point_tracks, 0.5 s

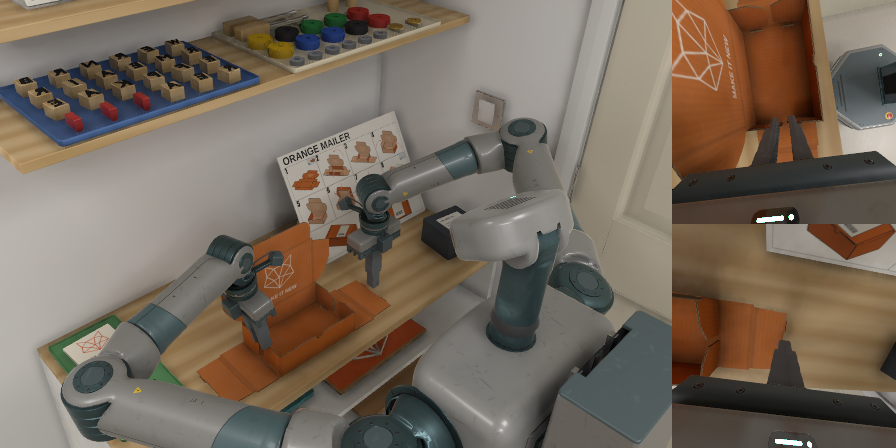R 90 138 1587, 2 79 62, 74 -43 52, 0. L -157 244 1386, 15 71 69, 67 45 -60, 18. Base. Camera 1055, 2 -82 -57
0: (372.9, 241.8, 1.513)
1: (369.1, 281.8, 1.582)
2: (375.0, 277.9, 1.592)
10: (247.3, 302.8, 1.302)
11: (266.3, 343.0, 1.374)
12: (255.5, 333.0, 1.397)
base: (0.000, 0.000, 0.000)

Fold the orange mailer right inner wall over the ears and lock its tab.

0: (374.7, 243.9, 1.525)
1: (372.2, 283.6, 1.594)
2: (378.0, 279.6, 1.604)
10: (248.0, 308.6, 1.312)
11: (267.6, 349.6, 1.380)
12: (255.5, 338.6, 1.406)
